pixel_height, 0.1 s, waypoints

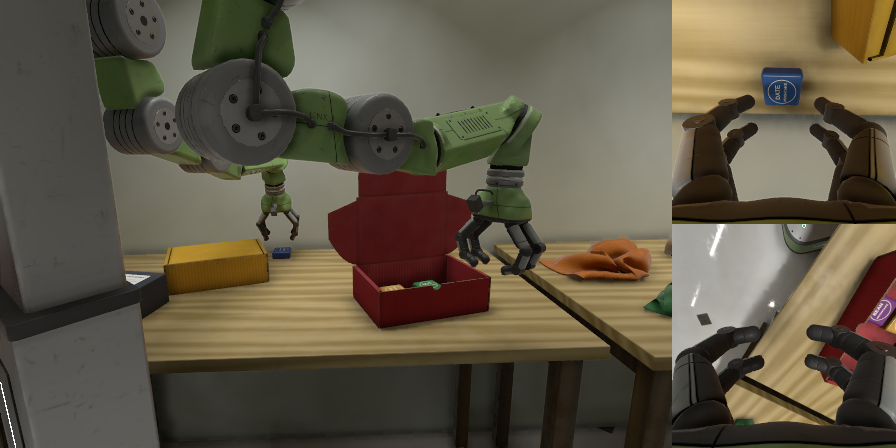R 275 252 691, -7 100 -6, -61 0 79, 45, tips 18 -31 131, 18 30 131, -18 31 130, -18 -31 130. L -188 324 1278, 0 96 29, -100 0 0, 65, tips 18 41 146, 18 -40 146, -18 -40 146, -18 41 147. Base. Camera 402, -1 23 97, 100 3 0

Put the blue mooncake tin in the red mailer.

R494269150501499499501t500501501i500500499m500501500r500499500 L279237065499499500502t500502501i500498501m500497501r500502500 B500500500
